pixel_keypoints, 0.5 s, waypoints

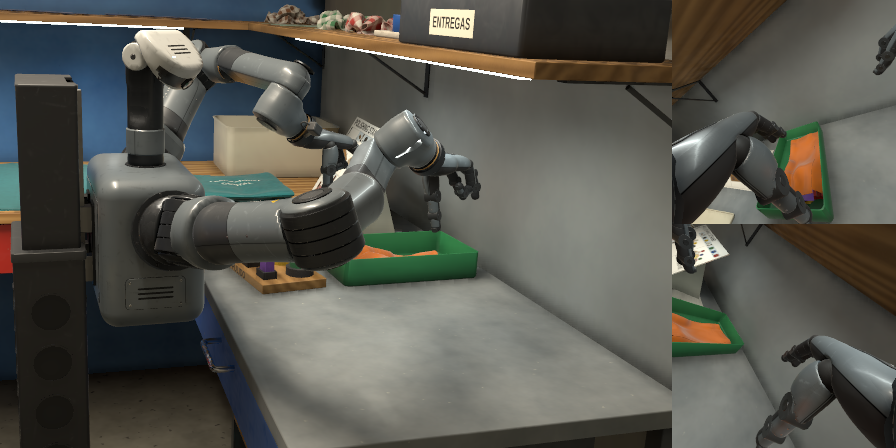R 210 -29 1541, 26 85 45, 59 -51 63, 96, tips 17 -13 122, 29 102 125, 6 107 125, -13 40 67. L 25 -79 1702, 27 91 32, -70 41 -59, 96, tips 17 13 122, 29 -102 125, 6 -107 125, -13 -41 67. Base. Camera 549, 5 -97 -24

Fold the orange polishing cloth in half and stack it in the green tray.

R598389435590508439636461432t500500500i501504498m500500500r500501500 L496351464488455471536421463t500500500i501496498m500500500r500500500 B500500500
